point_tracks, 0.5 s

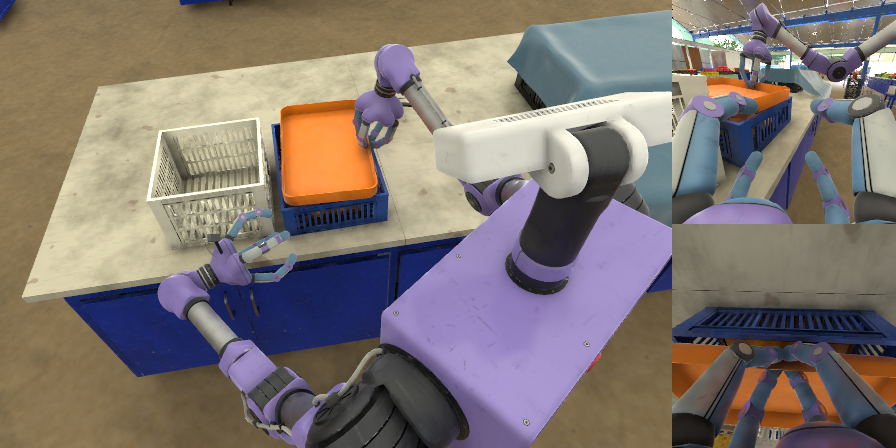R 96 -243 1351, -19 61 77, -58 56 -59, 4, tips 0 -13 176, 11 -3 176, -2 11 177, -12 0 177. L -147 33 1159, 83 -48 29, 30 -5 -95, 106, tips 0 63 179, 63 0 179, 0 -63 179, -63 0 179. Camera 1854, -5 -66 -75
0: (377.8, 108.8, 1.258)
1: (369.4, 139.4, 1.358)
2: (365.1, 143.1, 1.344)
3: (0.000, -0.013, 0.176)
4: (0.011, -0.003, 0.176)
5: (-0.002, 0.011, 0.177)
6: (-0.012, 0.000, 0.177)
10: (235.3, 259.7, 1.125)
11: (281.9, 235.5, 1.099)
12: (273.0, 236.5, 1.220)
13: (0.000, 0.063, 0.179)
14: (0.063, 0.000, 0.179)
15: (0.000, -0.063, 0.179)
16: (-0.063, 0.000, 0.179)

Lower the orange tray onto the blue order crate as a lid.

0: (377.0, 106.8, 1.267)
1: (367.4, 138.4, 1.363)
2: (364.2, 141.5, 1.350)
3: (-0.003, 0.002, 0.167)
4: (-0.019, 0.016, 0.152)
5: (0.001, -0.027, 0.145)
6: (0.021, -0.005, 0.151)
10: (235.3, 259.7, 1.125)
11: (281.9, 235.6, 1.099)
12: (273.0, 236.5, 1.219)
